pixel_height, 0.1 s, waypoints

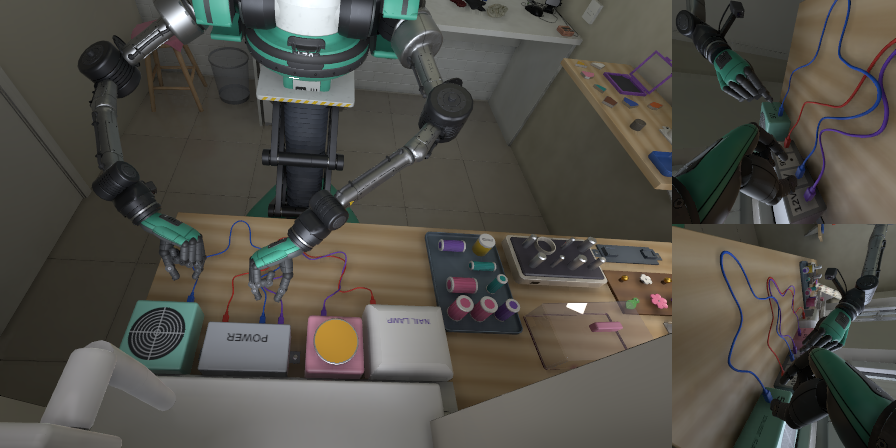R -255 656 332, 6 75 -65, 100 1 9, 13, tips 16 27 124, 15 67 125, 7 44 72, -10 40 62, -22 39 56. L -79 656 292, -5 75 -65, 100 0 -7, 13, tips 15 -27 124, 15 -66 125, 7 -43 72, -10 -40 62, -22 -40 57. Base. Camera 730, 8 80 59, 100 -9 0

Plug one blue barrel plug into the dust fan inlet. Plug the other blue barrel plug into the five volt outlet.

R166235113500500500501t499500500i499499500m499500502r499500503l501500503 L291258112500500500499t500500500i500501500m500500502r500500503l500500502 B499500500
